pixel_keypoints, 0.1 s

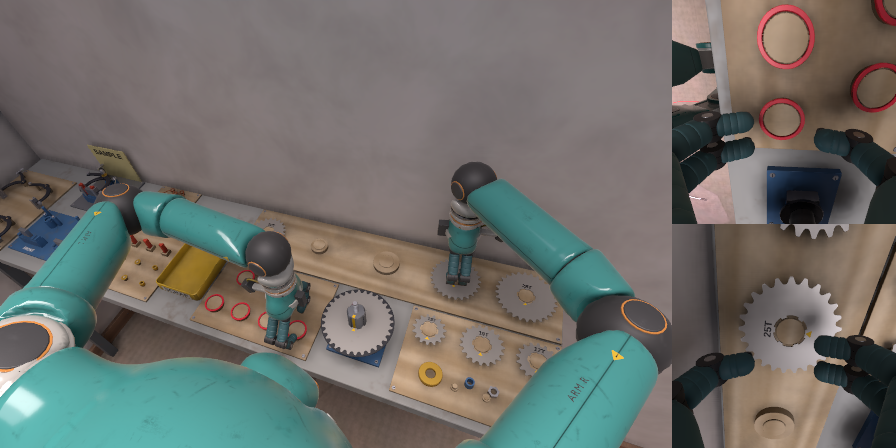R 250 87 830, 9 66 75, -19 75 -64, 45, tips 0 -31 129, 12 30 131, -12 31 130. L -82 204 800, 11 67 74, 37 -72 59, 45, tips 0 32 129, 12 -30 130, -12 -30 130. Base. Camera 749, -10 -66 -74

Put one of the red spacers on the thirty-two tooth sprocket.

R626505500617540502617582497i500500500m500500500 L449606516466633514453674514t500500500i500500500m500500500
